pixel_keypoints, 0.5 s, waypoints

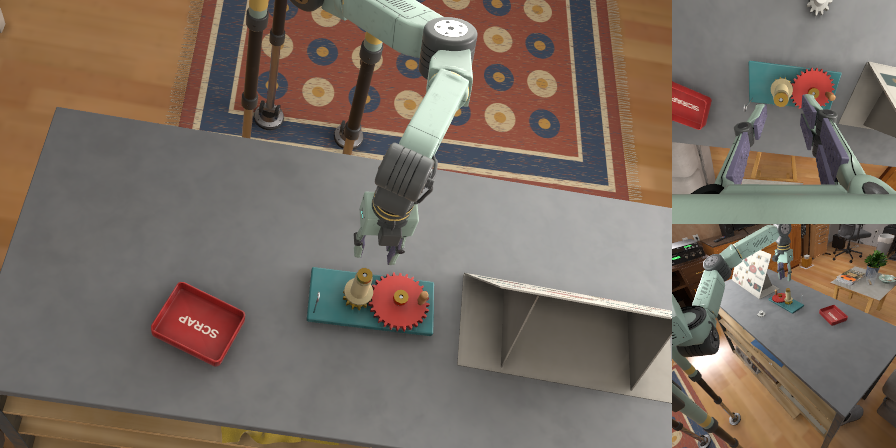R 68 42 1433, -13 48 87, 99 3 13, 44. Base. Camera 1461, 13 -48 -87

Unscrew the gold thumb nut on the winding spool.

R539526545511567544546578540 B500500500
